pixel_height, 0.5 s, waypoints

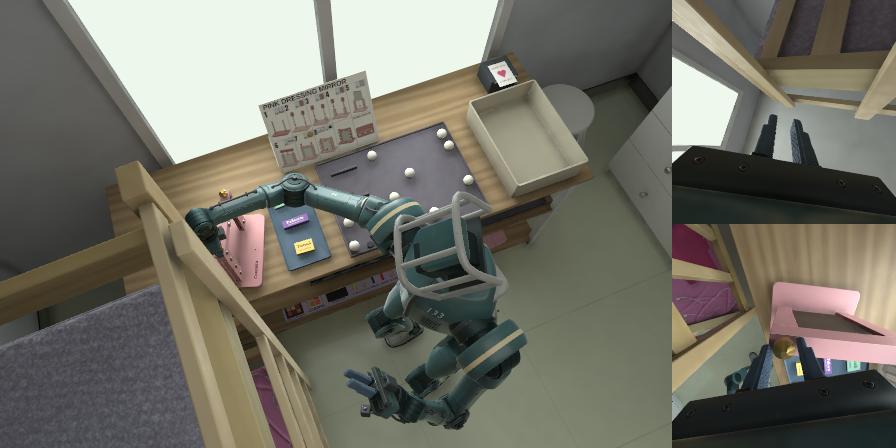R -463 1509 603, 0 100 0, -35 0 94, 35. L -37 1234 164, -69 -69 24, 24 -53 -81, 20. Base. Camera 1800, -5 91 41, 100 6 0

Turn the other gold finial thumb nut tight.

R217248291500489500465 L351378567 B500500500
